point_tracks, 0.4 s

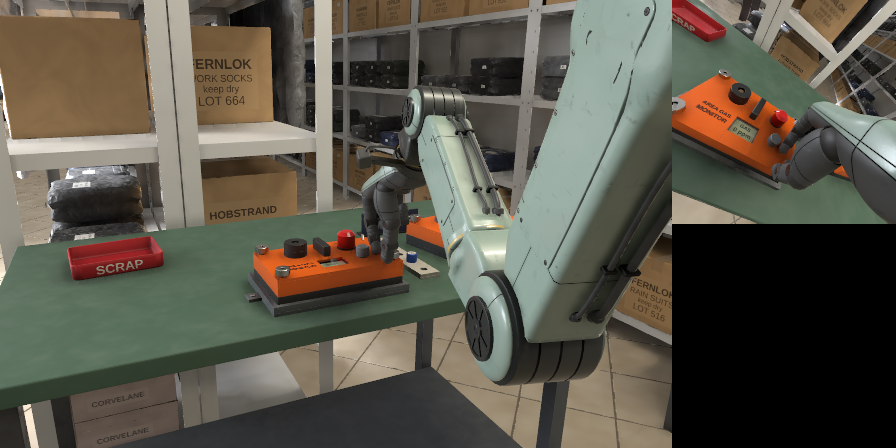R 77 40 895, 0 96 28, -31 -27 91, 10, tips 19 36 149, 20 77 151, 8 52 82, -14 49 74. Base. Camera 367, 0 -96 -28
0: (382.4, 176.5, 0.861)
1: (384.4, 250.0, 0.881)
2: (377.5, 244.5, 0.908)
3: (0.019, 0.036, 0.149)
4: (0.020, 0.077, 0.151)
5: (0.008, 0.052, 0.082)
6: (-0.014, 0.049, 0.074)
base: (0.000, 0.000, 0.000)

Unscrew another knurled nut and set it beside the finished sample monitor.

0: (403.7, 175.5, 0.867)
1: (404.9, 248.4, 0.888)
2: (397.7, 243.1, 0.914)
3: (0.019, 0.037, 0.148)
4: (0.021, 0.076, 0.150)
5: (0.008, 0.052, 0.088)
6: (-0.014, 0.048, 0.078)
